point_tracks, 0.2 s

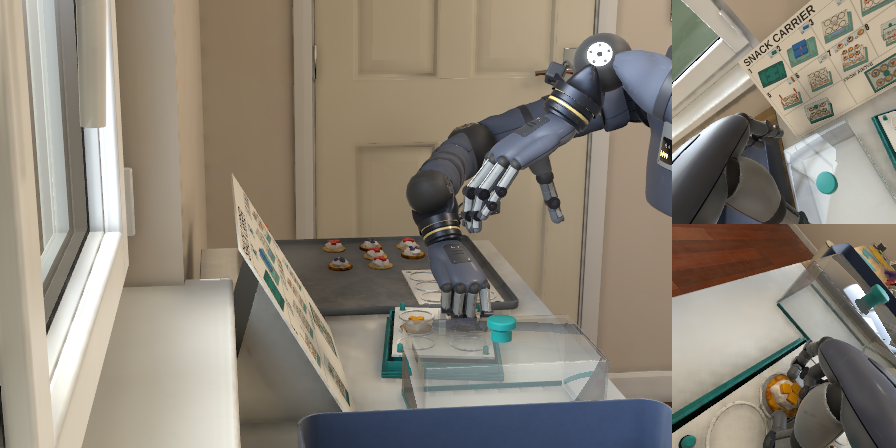R 201 162 1712, 0 97 26, 39 24 -89, 24, tips 16 20 106, 17 73 107, 6 45 64, -10 42 58, -22 41 52. L 226 -9 1427, 0 97 26, 97 -6 21, 96, tips 15 12 123, 21 -106 124, 4 -106 125, -13 -107 122, -28 -104 102. Base. Camera 1411, 0 -97 -26
0: (468.7, 253.4, 1.681)
1: (459.5, 324.3, 1.731)
2: (473.4, 333.4, 1.692)
3: (0.016, 0.020, 0.106)
4: (0.017, 0.073, 0.107)
5: (0.006, 0.045, 0.064)
6: (-0.010, 0.042, 0.058)
7: (-0.022, 0.041, 0.052)
10: (516.3, 123.0, 1.396)
11: (555.3, 213.4, 1.439)
12: (469.6, 218.9, 1.414)
13: (0.015, 0.012, 0.123)
14: (0.021, -0.106, 0.124)
15: (0.004, -0.106, 0.125)
16: (-0.013, -0.107, 0.122)
17: (-0.028, -0.104, 0.102)
base: (0.000, 0.000, 0.000)

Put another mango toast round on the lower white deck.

0: (468.6, 256.1, 1.682)
1: (459.2, 326.8, 1.732)
2: (473.4, 336.1, 1.693)
3: (0.016, 0.019, 0.106)
4: (0.017, 0.074, 0.107)
5: (0.006, 0.045, 0.065)
10: (516.5, 123.0, 1.395)
11: (555.4, 213.5, 1.439)
12: (469.7, 219.0, 1.414)
